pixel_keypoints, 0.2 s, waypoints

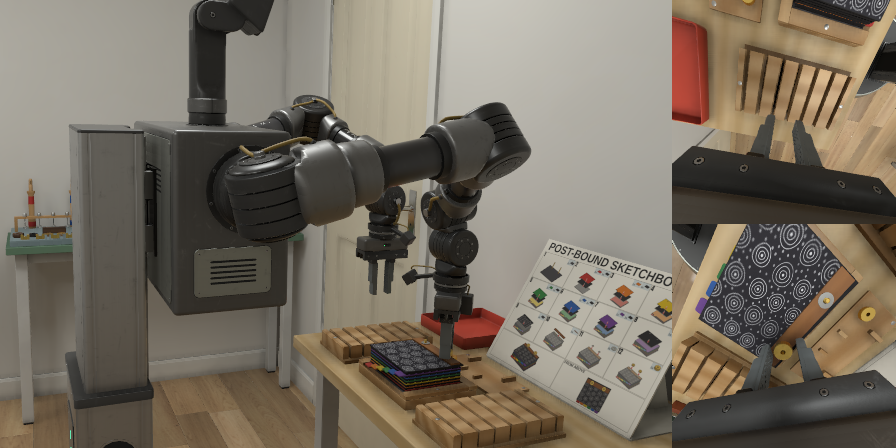R 217 245 1363, -4 98 17, 26 -15 95, 34. L 102 148 1598, -3 99 17, -91 4 -40, 26. Base. Camera 544, 3 -98 -17

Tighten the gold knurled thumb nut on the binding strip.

R612596499614692500603678499 L545518500 B500500500
